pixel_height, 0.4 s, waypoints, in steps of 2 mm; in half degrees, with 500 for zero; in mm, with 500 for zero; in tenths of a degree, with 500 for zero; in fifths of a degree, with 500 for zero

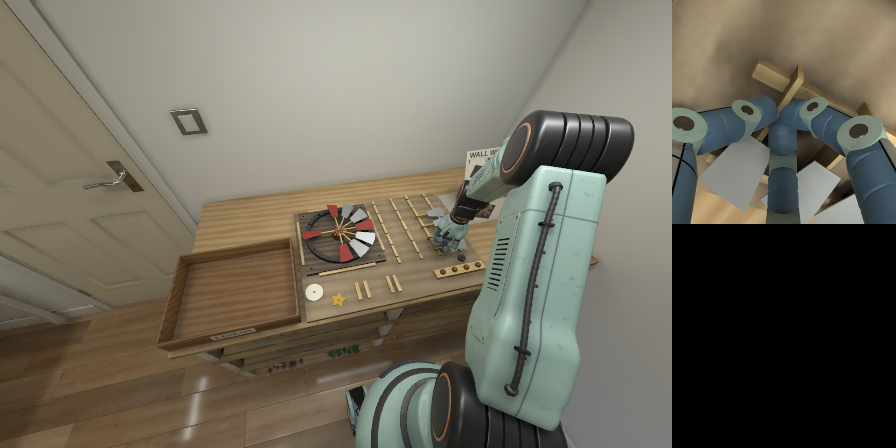R 396 689 477, 1 100 0, -21 0 98, 1, tips 0 -14 146, 6 2 147, -6 2 147. Base. Head -12 50. Camera 1561, 0 77 64, 100 0 0

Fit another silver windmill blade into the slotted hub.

R445235462500496500529t500523486i467483470m531484472 B500500500
